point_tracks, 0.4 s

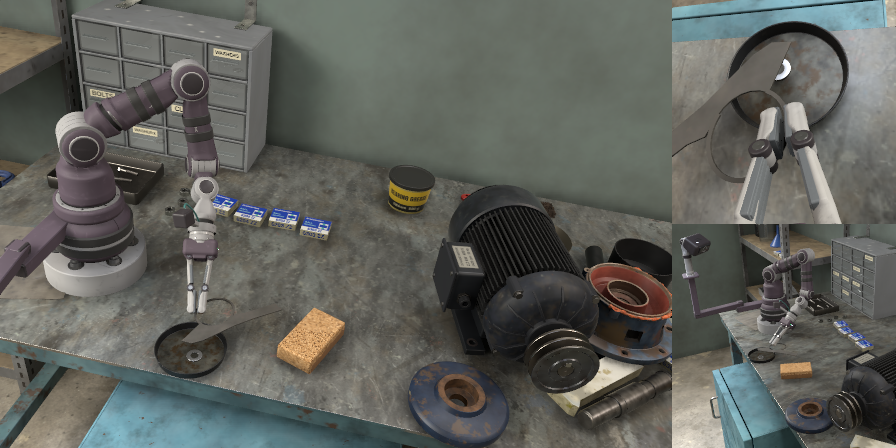R -222 126 951, 0 96 -27, -99 -4 -14, 2. Camera 711, 12 -82 -56
0: (201.0, 229.5, 0.984)
1: (203.2, 302.1, 0.953)
2: (188.8, 301.8, 0.950)

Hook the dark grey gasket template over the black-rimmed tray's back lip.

0: (176.9, 236.3, 0.995)
1: (174.3, 308.4, 0.962)
2: (161.7, 307.6, 0.960)
